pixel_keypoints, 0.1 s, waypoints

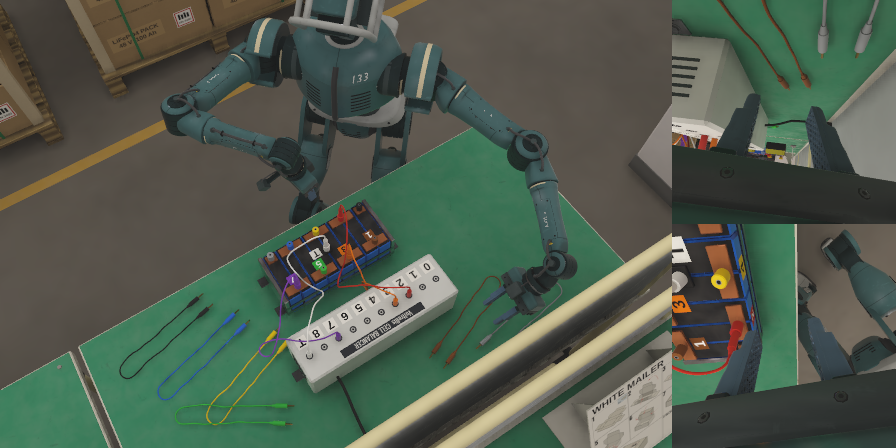R -80 -91 1637, 18 35 92, -66 -65 38, 44. L 396 219 1569, -61 58 54, 35 80 -48, 44. Base. Camera 1617, -4 -46 -88

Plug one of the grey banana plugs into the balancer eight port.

R459417500475461500460438500 L692601531666662518650632515 B500500500
